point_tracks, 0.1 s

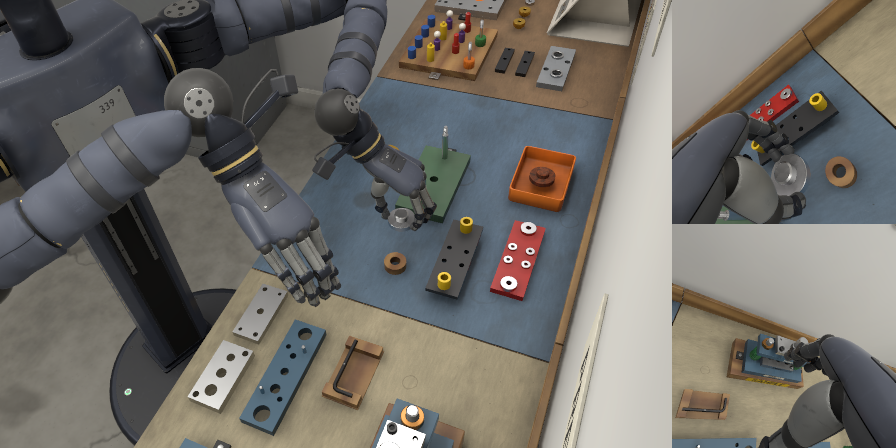R -47 42 779, 10 66 74, 68 50 -53, 96, tips 15 -12 123, 21 106 124, 4 106 125, -13 107 122, -28 104 102. L 114 -12 1101, 12 66 74, -90 -23 36, 40, tips 15 -18 124, 24 -73 125, 7 -74 125, -10 -41 58, -22 -41 53. Camera 915, -10 -66 -74
0: (281.3, 188.5, 0.690)
1: (267.7, 232.9, 0.810)
2: (329.0, 282.9, 0.748)
3: (0.015, -0.012, 0.123)
4: (0.021, 0.106, 0.124)
5: (0.004, 0.106, 0.125)
6: (-0.013, 0.107, 0.122)
7: (-0.028, 0.104, 0.102)
10: (397.3, 165.3, 1.012)
11: (384.4, 212.0, 1.111)
12: (417.1, 219.9, 1.090)
13: (0.015, -0.018, 0.124)
14: (0.024, -0.073, 0.125)
15: (0.007, -0.074, 0.125)
16: (-0.010, -0.041, 0.058)
17: (-0.022, -0.041, 0.053)

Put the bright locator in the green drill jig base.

0: (281.0, 187.9, 0.690)
1: (267.6, 232.4, 0.811)
2: (328.8, 282.3, 0.748)
10: (407.3, 133.5, 1.016)
11: (397.4, 183.6, 1.113)
12: (422.1, 189.2, 1.097)
13: (0.017, -0.046, 0.117)
14: (0.022, -0.058, 0.122)
15: (0.006, -0.061, 0.121)
16: (-0.010, -0.042, 0.056)
17: (-0.021, -0.041, 0.052)
